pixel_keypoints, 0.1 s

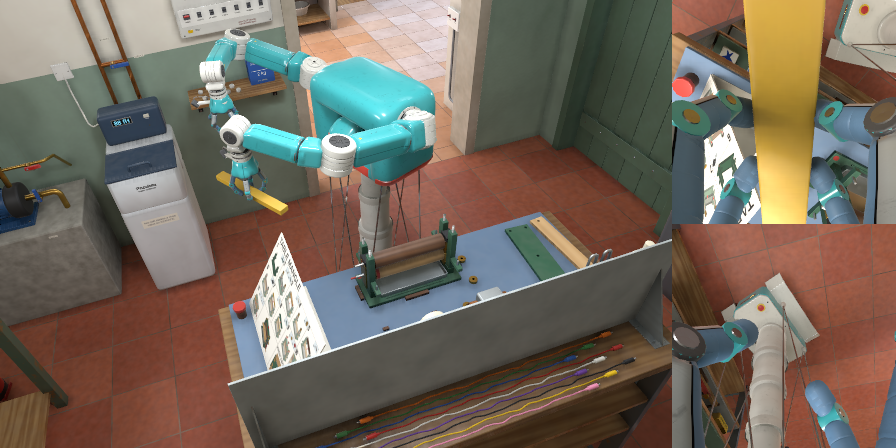R -390 -348 1820, 8 72 69, 64 -57 52, 45, tips 0 -29 123, 93 0 112, 0 29 123, -93 0 111. L -259 -99 1542, 8 73 67, -8 -67 74, 41, tips 0 27 121, 27 0 122, 0 -27 122, -28 0 122. Base. Camera 1292, -8 -73 -67

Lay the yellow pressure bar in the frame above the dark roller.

R383310500383362498399347501t500500500i504500496m500500500r496500496 L406401500415443496414456503t500471483i459499470m499541470r542499471 B493495560
